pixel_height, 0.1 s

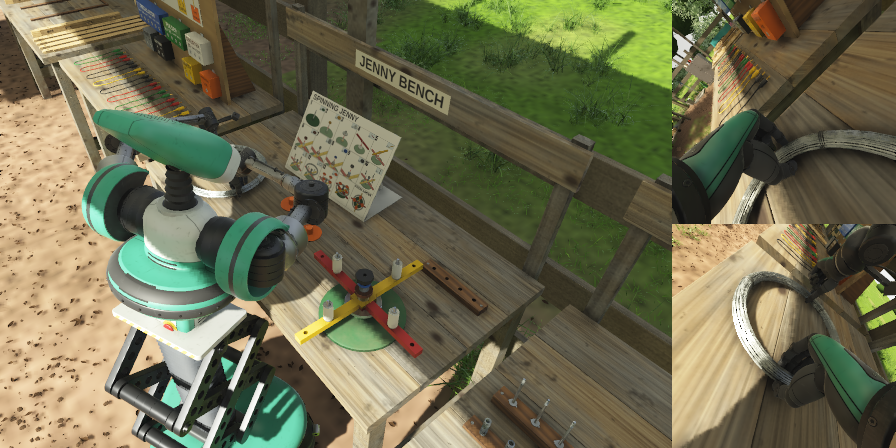R -346 1066 1348, 1 100 1, -47 -1 88, 22, tips 15 30 124, 21 67 126, 4 67 126, -12 68 122, -28 69 109. L -481 1064 1613, -2 100 2, 45 2 -89, 14, tips 15 -24 125, 16 -63 125, 6 -43 74, -10 -41 66, -21 -39 59. Base. Camera 1081, 0 67 74, 100 0 0

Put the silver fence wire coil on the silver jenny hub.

R236190015500500500483t502518494i499487495m501493497r500496499l500498500 L212148017500500500486t503476492i504522491m500500497r500500497l501500497 B500500500
